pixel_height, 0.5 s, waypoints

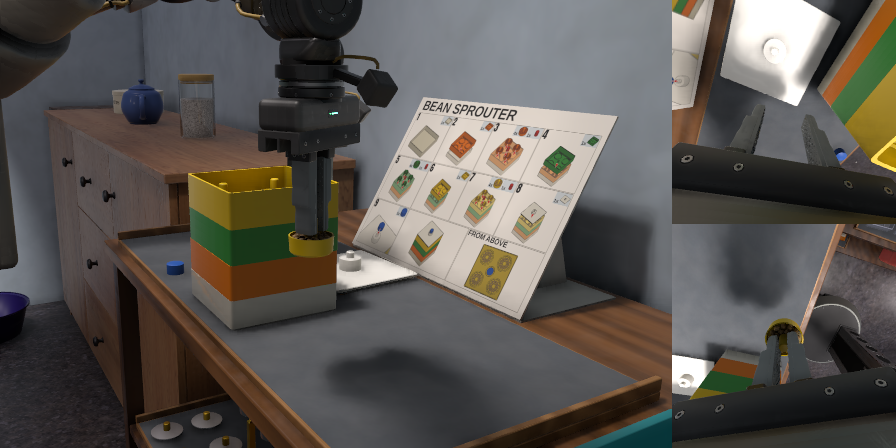R -22 161 655, 1 100 -1, -52 0 -85, 10. L -37 211 1014, -1 100 0, -72 0 -69, 45. Camera 341, 0 24 97, 100 -1 0

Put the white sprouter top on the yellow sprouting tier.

R257137246500500500490 L350235073500500499500
